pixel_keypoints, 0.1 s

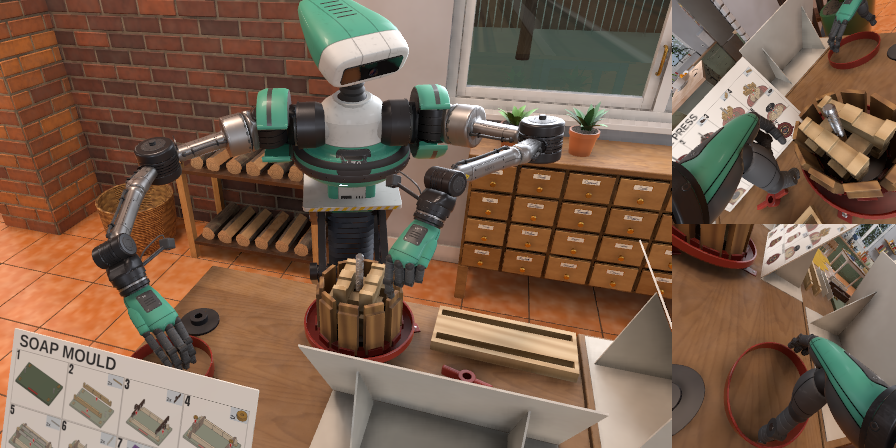R -339 248 1018, 0 85 53, 76 34 -55, 96, tips 15 -23 116, 21 116 117, 4 117 118, -12 119 114, -28 115 94. L 125 121 983, -3 85 53, 60 -41 69, 27, tips 16 -18 124, 15 -75 125, 7 -45 63, -10 -43 56, -22 -41 51. Base. Camera 1598, -2 -86 -51

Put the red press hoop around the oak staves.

R324629506318676504351716506t500502500i500500500r500500500l500500500 L583489477585560478567577479t500500500i500499500m500501506r500502505l500502505 B500500500
